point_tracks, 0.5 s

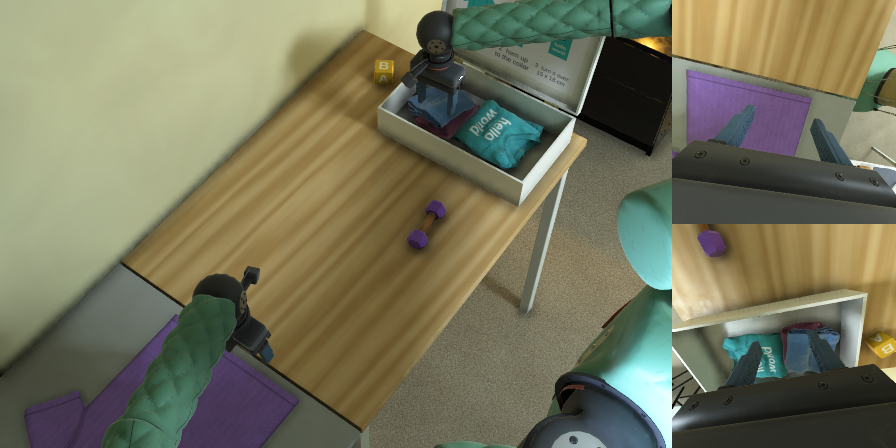R 223 -269 2034, 7 58 81, -82 -43 39, 65. L -159 219 1680, 15 45 88, 80 47 -38, 79. Base. Camera 1670, -4 -58 -81
0: (436.3, 63.0, 1.937)
1: (452.0, 109.4, 2.018)
2: (419.3, 94.9, 2.051)
10: (231.9, 318.8, 1.575)
11: (268.9, 356.6, 1.661)
12: (227.9, 328.6, 1.699)
base: (0.000, 0.000, 0.000)

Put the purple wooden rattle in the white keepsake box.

0: (430.4, 102.6, 1.880)
1: (447.8, 147.7, 1.960)
2: (417.0, 136.1, 1.990)
10: (231.6, 318.8, 1.575)
11: (268.6, 356.6, 1.661)
12: (227.7, 328.6, 1.699)
